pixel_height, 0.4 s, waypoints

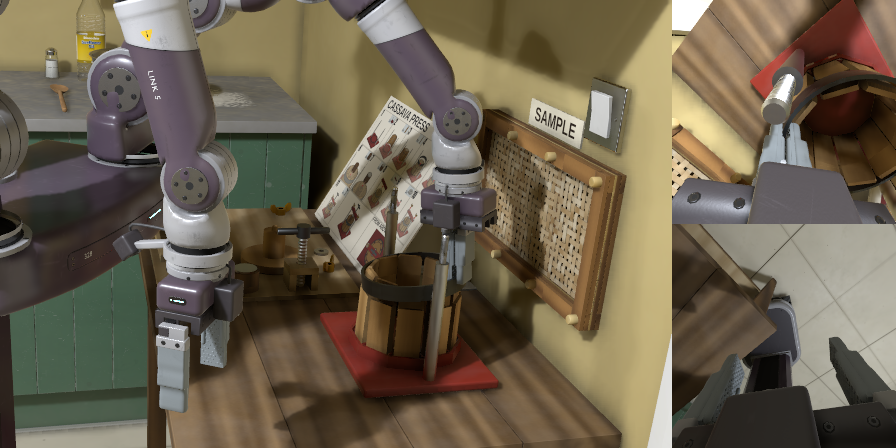R -118 482 865, 0 100 0, -26 0 -96, 94. L 208 469 1184, 12 99 -3, -82 11 57, 6. Base. Camera 624, 2 33 94, 100 -7 0

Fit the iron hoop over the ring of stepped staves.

R194375142 L457274151501500500494 B500500500
